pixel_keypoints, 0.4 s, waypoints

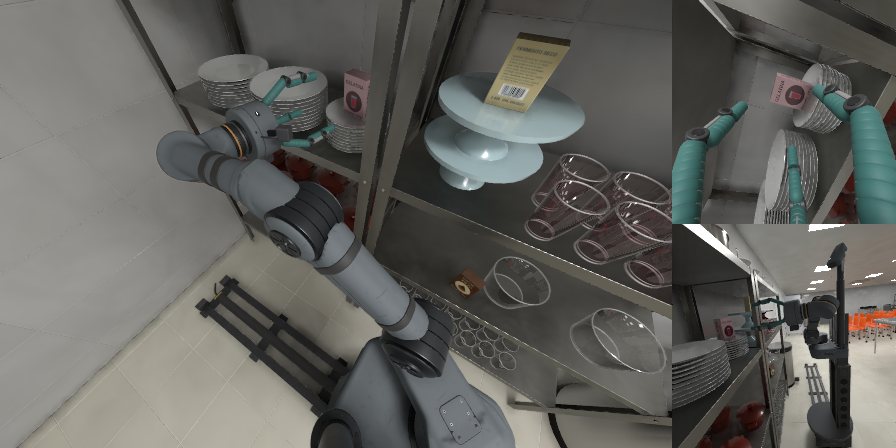R -51 -276 536, 66 -56 51, 63 78 4, 110. Base. Camera 1598, 0 -59 -81

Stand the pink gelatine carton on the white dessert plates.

R435350497459291497494357497 B500500500
